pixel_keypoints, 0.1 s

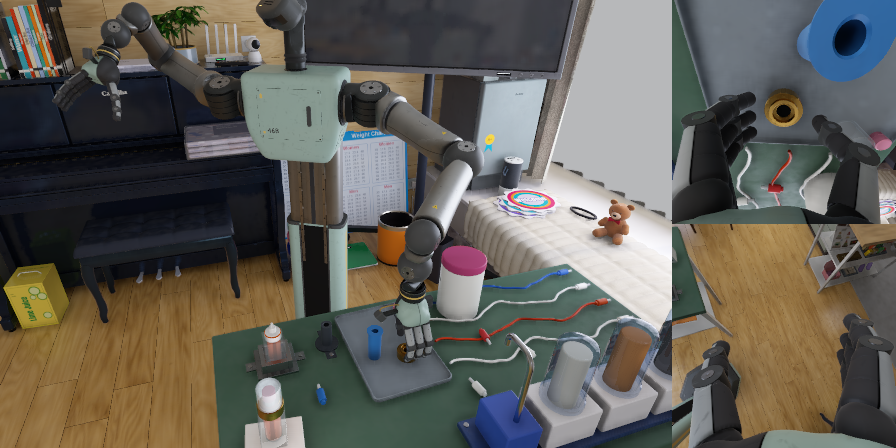R -668 -313 1187, -20 96 -21, -97 -22 -8, 126, tips 0 -75 145, 23 74 147, 0 74 147, -23 74 147. L 180 294 1091, 2 87 49, -31 -46 83, 66, tips 0 43 145, 23 -40 147, 0 -41 147, -23 -41 147. Base. Camera 838, -1 -87 -48

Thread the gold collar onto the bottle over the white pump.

R268268500 L573629510563668505578700511t500496500i500503500m500503500r500504500 B500500500
